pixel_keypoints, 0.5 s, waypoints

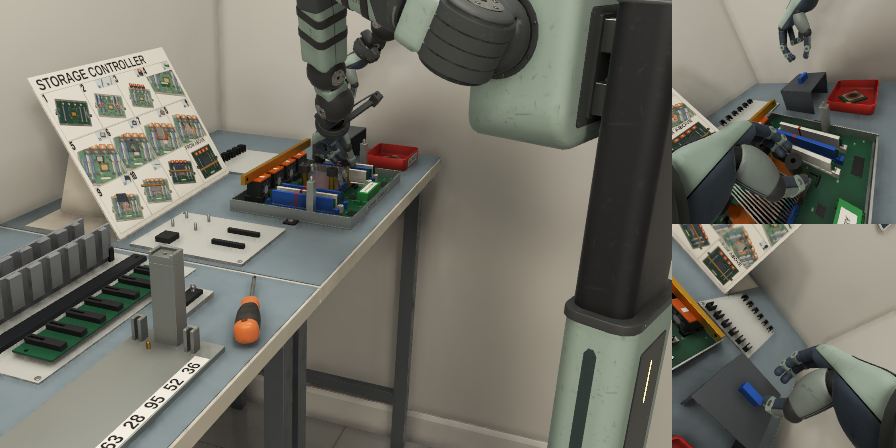R 10 -284 1721, -3 93 36, -93 -16 32, 28, tips 12 19 104, 20 60 105, 5 59 105, -8 34 56. L 16 -130 1519, 38 71 59, 60 30 -75, 36, tips 13 -15 104, 20 -63 105, 5 -64 105, -8 -34 54. Base. Camera 481, 2 -93 -36

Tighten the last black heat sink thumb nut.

R505236500514317499492314501t500500500i500501500m500501501r500500500 L490336492517407504498400495t499500500i500500500m500500500r500500501 B500500500
